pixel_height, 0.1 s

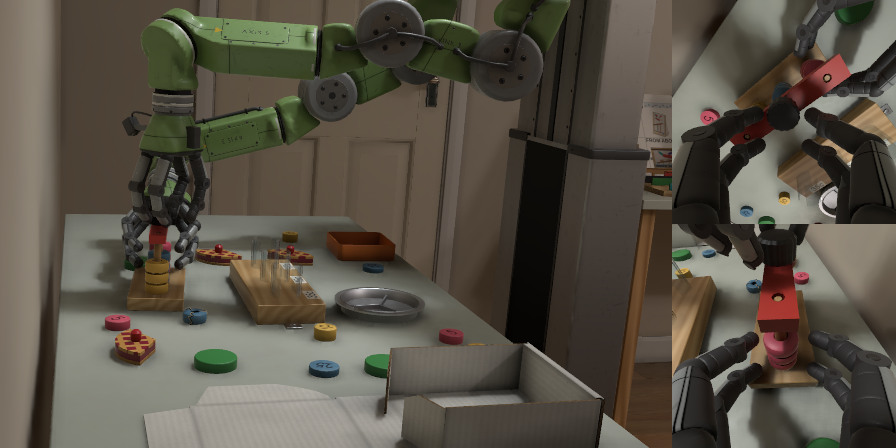R -258 369 1408, 11 52 -84, -99 0 -13, 48, tips 18 -32 146, 18 32 147, -18 32 147, -18 -32 147. L -230 287 1332, 0 100 0, 52 0 85, 39, tips 18 27 147, 18 -28 147, -18 -27 146, -18 27 146. Base. Camera 418, 1 21 98, 100 -7 0

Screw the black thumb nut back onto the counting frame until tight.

R160258040501500500499t500500500i500500500m500499501r500504501 L171212130500446500494t500494500i500505500m500505500r500495500 B500500500
